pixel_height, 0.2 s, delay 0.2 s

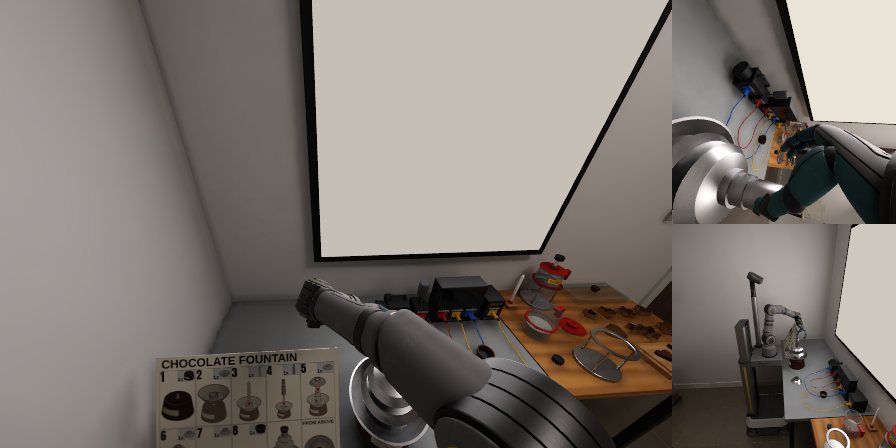R 110 482 334, 50 79 -35, 58 -2 81, 62, tips 13 2 104, 18 76 105, 4 77 105. Base. Camera 783, 0 47 88, 100 0 0

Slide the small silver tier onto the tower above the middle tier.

R411320333506542502499t500500500i500500500m500500500 B500500500
